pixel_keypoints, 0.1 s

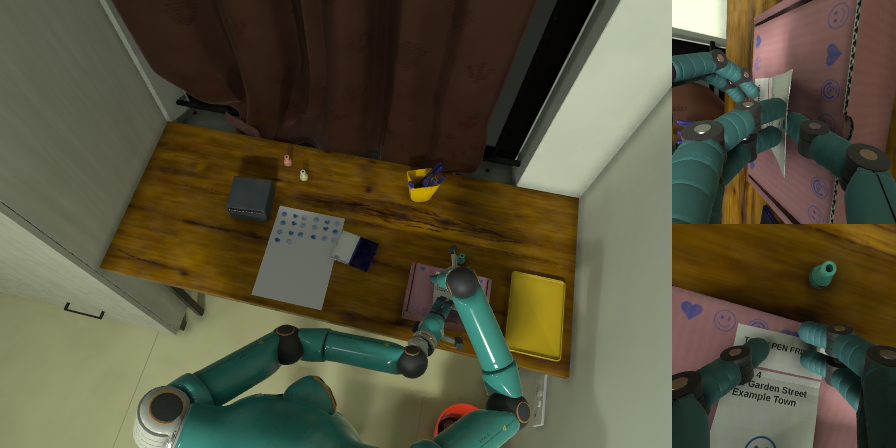R 310 141 1378, 11 4 99, 99 -13 -10, 21, tips 0 -19 145, 12 19 146, -12 19 146. L 288 218 1330, 50 -40 77, -8 86 50, 0, tips 0 8 146, 12 -7 147, -12 -9 146. Base. Camera 2242, -4 -43 -90

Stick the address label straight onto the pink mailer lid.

R617582510603580509621576509t500500501i500500500m500499501 L592661500608628502610616499t500501500i500499500m500499500 B500500500
